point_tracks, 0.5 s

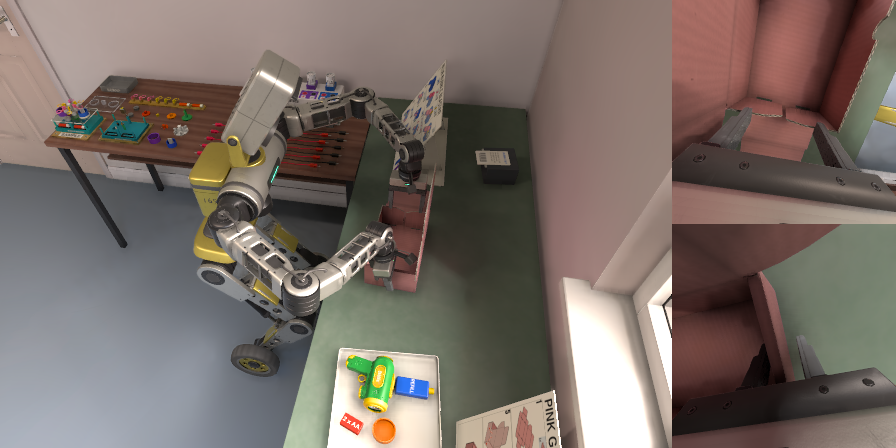R 164 171 1375, 24 69 68, -26 72 -64, 35. L 226 -57 1489, 2 74 67, -96 -16 21, 86. Base. Camera 1942, -5 -66 -75
0: (383.2, 254.2, 1.293)
1: (391.6, 272.8, 1.393)
2: (388.2, 287.7, 1.357)
10: (408.2, 175.2, 1.409)
11: (388.7, 202.9, 1.500)
12: (421.3, 207.9, 1.478)
base: (0.000, 0.000, 0.000)

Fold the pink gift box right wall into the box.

0: (384.0, 252.9, 1.289)
1: (392.4, 271.1, 1.389)
2: (389.1, 286.1, 1.354)
10: (408.4, 180.2, 1.424)
11: (389.1, 207.0, 1.517)
12: (421.5, 212.1, 1.495)
